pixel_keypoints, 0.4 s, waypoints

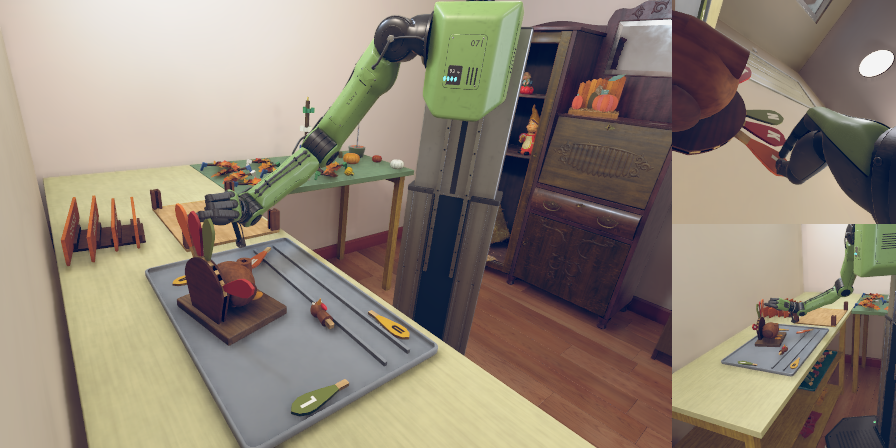R -283 -14 760, -67 13 -73, 70 -19 -69, 0, tips 15 39 121, 17 56 122, 6 44 64, -10 42 57. Base. Camera 495, 6 -93 -37

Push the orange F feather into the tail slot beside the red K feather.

R408476500352490511361483489t500480503i499518503m500499509r500498509 B500500500
